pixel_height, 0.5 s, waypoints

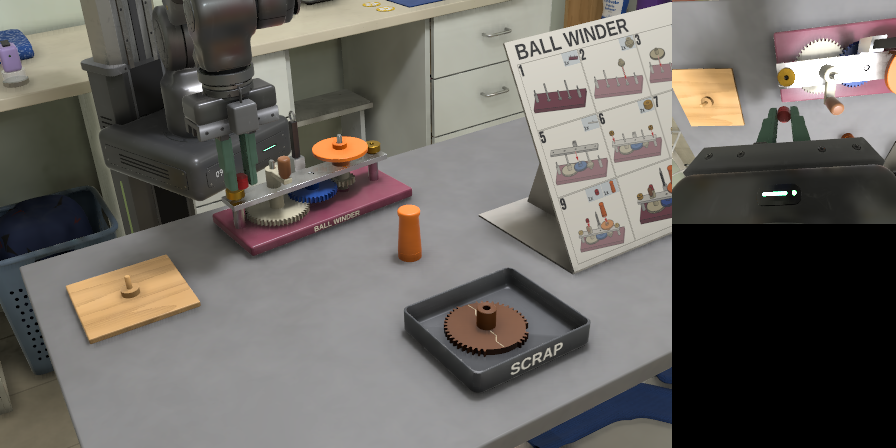R -157 427 915, 0 100 0, 84 1 54, 18. Camera 543, -3 48 87, 100 7 0

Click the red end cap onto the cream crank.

R266137141500499500482
